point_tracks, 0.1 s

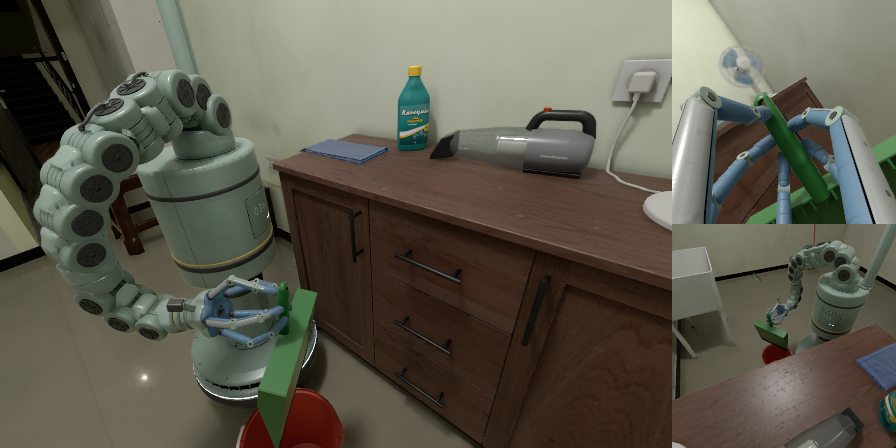R -102 152 580, 94 -16 -29, 28 85 45, 41, tips 0 -33 190, 14 -5 191, 14 20 191, -13 18 190, -13 -4 191. Camera 1129, -9 -86 -50
0: (225.8, 309.8, 0.614)
1: (274.2, 292.5, 0.566)
2: (286.0, 316.5, 0.594)
3: (0.000, -0.033, 0.190)
4: (0.014, -0.005, 0.191)
5: (0.014, 0.020, 0.191)
6: (-0.013, 0.018, 0.190)
7: (-0.013, -0.004, 0.191)

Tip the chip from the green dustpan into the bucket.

0: (224.3, 308.7, 0.614)
1: (274.1, 294.2, 0.568)
2: (283.1, 312.6, 0.589)
3: (0.000, -0.002, 0.178)
4: (-0.036, 0.008, 0.160)
5: (-0.013, -0.020, 0.166)
6: (0.015, -0.024, 0.162)
7: (0.035, 0.008, 0.162)
